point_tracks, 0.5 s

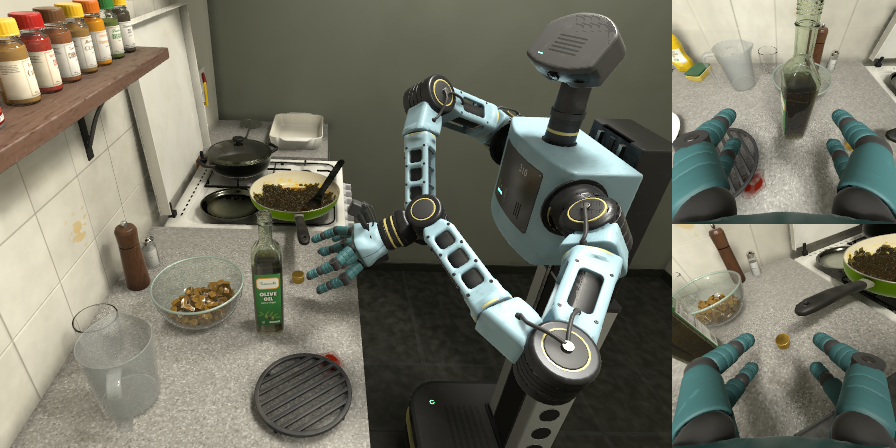R -6 64 1049, -84 25 48, 40 -33 86, 60, tips 19 -38 131, 19 38 131, -19 38 131, -19 -38 131. L -30 73 856, -89 38 26, 3 -52 85, 100, tips 19 58 131, 19 -58 131, -19 -58 131, -19 58 131. Camera 713, 4 -85 -53
0: (377.6, 238.2, 0.991)
1: (325.6, 256.9, 1.015)
2: (339.2, 243.9, 1.084)
3: (0.019, -0.038, 0.131)
4: (0.019, 0.038, 0.131)
5: (-0.019, 0.038, 0.131)
6: (-0.019, -0.038, 0.131)
10: (376.1, 238.0, 0.824)
11: (320.9, 243.6, 0.907)
12: (317.3, 280.8, 0.805)
13: (0.019, 0.058, 0.131)
14: (0.019, -0.058, 0.131)
15: (-0.019, -0.058, 0.131)
16: (-0.019, 0.058, 0.131)

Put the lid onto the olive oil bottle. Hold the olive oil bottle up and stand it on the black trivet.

0: (359.7, 261.4, 1.033)
1: (308.9, 277.4, 1.051)
2: (319.7, 258.5, 1.116)
10: (353.8, 234.5, 0.885)
11: (299.5, 244.5, 0.952)
12: (303.5, 279.6, 0.852)
16: (-0.019, 0.058, 0.132)
